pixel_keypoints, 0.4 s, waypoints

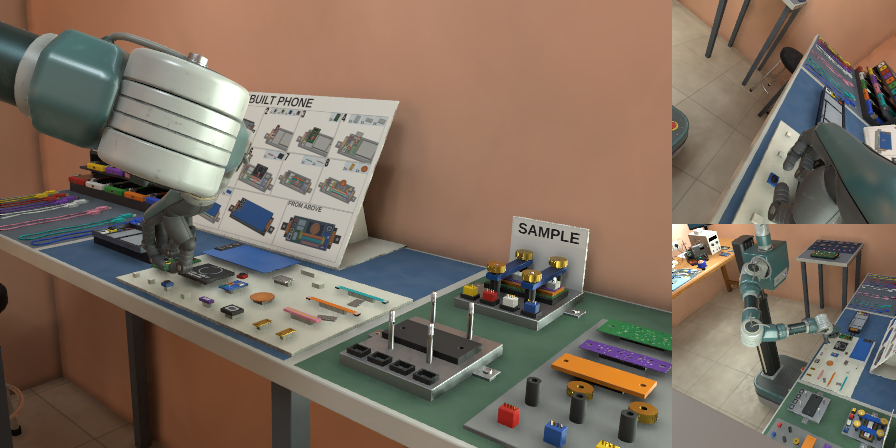R -240 70 931, -1 97 25, -74 -18 65, 7, tips 17 31 106, 18 62 108, 7 43 74, -10 40 66, -21 39 59. Base. Camera 332, 1 -97 -25

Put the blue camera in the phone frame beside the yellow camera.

R327464503338588500325581504t500500500i500500500m500500500r500500500l500500500
